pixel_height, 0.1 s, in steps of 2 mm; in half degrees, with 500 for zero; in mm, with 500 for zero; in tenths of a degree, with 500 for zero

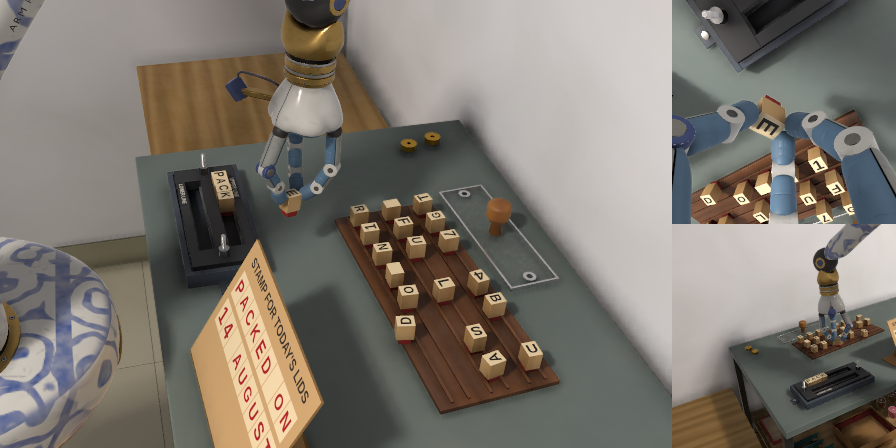R -31 590 852, -8 99 -7, 72 10 68, 16, tips 0 -29 146, 8 5 147, -9 4 147. Base. Camera 1499, 2 61 80, 100 -3 0

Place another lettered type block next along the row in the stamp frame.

R267175453499531503485t500505498i497495498m502497499 B500500500
